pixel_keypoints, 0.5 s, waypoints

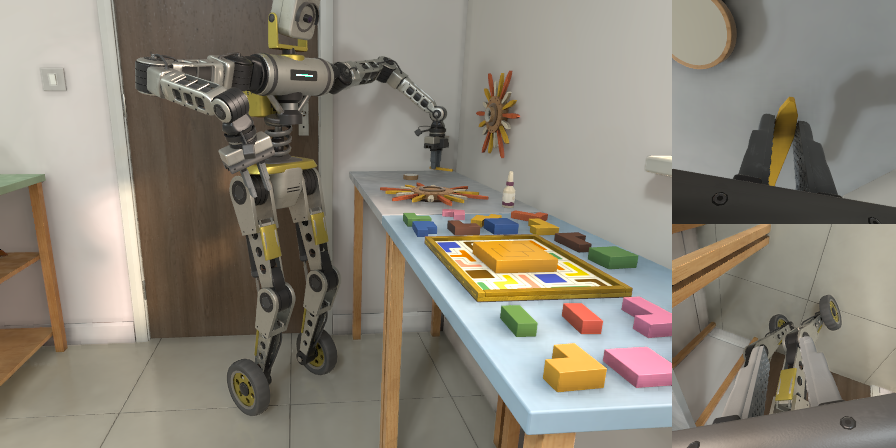R -180 -84 1114, 20 80 57, -82 45 -35, 28. L 410 -241 1943, 0 97 26, 73 -17 67, 18. Base. Camera 1145, 0 -97 -26

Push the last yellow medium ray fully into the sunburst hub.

R408378500 L605371438607418433601418444 B500500500
